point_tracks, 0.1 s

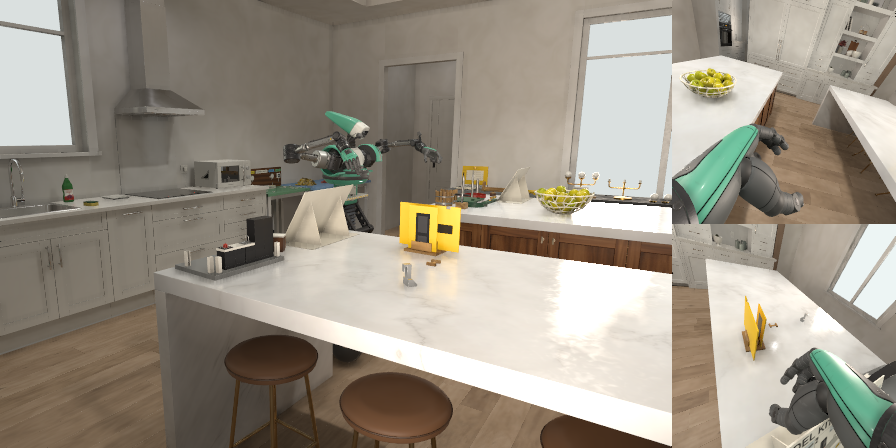R 117 -262 2368, 34 91 23, 19 17 -97, 19, tips 15 23 124, 15 71 126, 7 43 74, -10 41 65, -21 39 59. L 621 -405 2982, -12 78 -62, -99 -3 15, 64, tips 15 -7 124, 24 -86 125, 6 -86 125, -10 -40 66, -22 -40 59. Base. Camera 519, 0 -98 -19
0: (350.1, 149.6, 2.340)
1: (357.0, 171.6, 2.386)
2: (358.9, 172.1, 2.349)
3: (0.015, 0.023, 0.124)
4: (0.015, 0.071, 0.126)
5: (0.007, 0.043, 0.074)
6: (-0.010, 0.041, 0.065)
7: (-0.021, 0.039, 0.059)
10: (431.2, 147.5, 3.056)
11: (424.7, 160.1, 2.989)
12: (438.0, 160.2, 2.976)
13: (0.015, -0.007, 0.124)
14: (0.024, -0.086, 0.125)
15: (0.006, -0.086, 0.125)
16: (-0.010, -0.040, 0.066)
17: (-0.022, -0.040, 0.059)
base: (0.000, 0.000, 0.000)

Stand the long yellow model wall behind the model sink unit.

0: (350.4, 149.7, 2.340)
1: (357.3, 171.7, 2.386)
2: (359.1, 172.2, 2.348)
4: (0.015, 0.070, 0.126)
6: (-0.010, 0.041, 0.066)
10: (431.4, 147.6, 3.056)
11: (424.9, 160.2, 2.988)
12: (438.2, 160.3, 2.975)
17: (-0.021, -0.040, 0.058)
base: (0.041, 0.001, -0.021)
